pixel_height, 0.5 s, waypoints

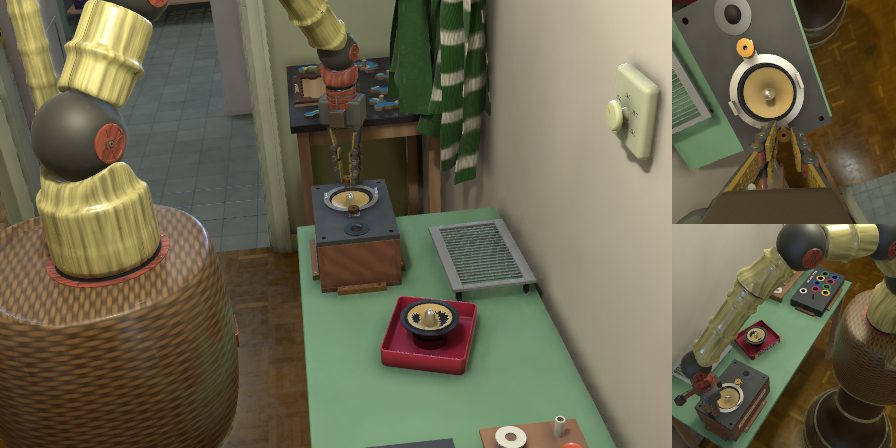R -34 800 1600, 0 100 0, -96 0 27, 21. Base. Camera 956, -4 50 86, 100 7 0

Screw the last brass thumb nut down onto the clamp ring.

R346172156500507500496 B500500500
